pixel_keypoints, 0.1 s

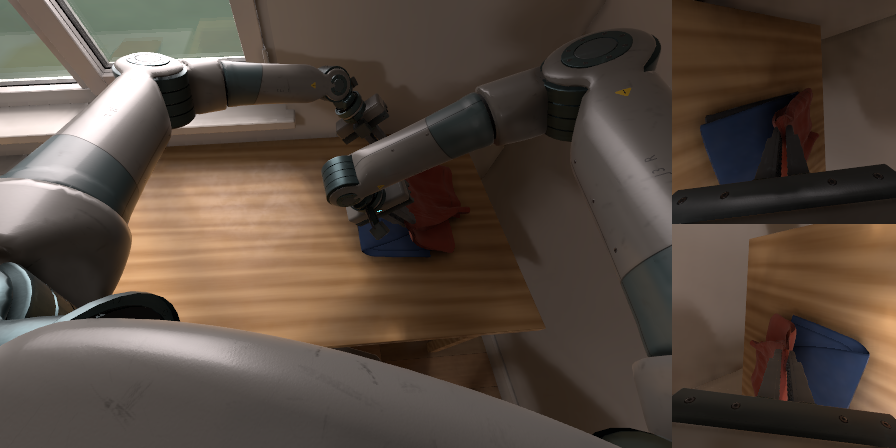R 172 -10 674, 61 24 75, -77 38 51, 10. L 152 -197 784, 63 44 63, 77 -38 -51, 8. Base. Camera 710, 0 -51 -86

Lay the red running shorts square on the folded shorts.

R536479521565496520557501515 L521360519549399518543403513 B500500500
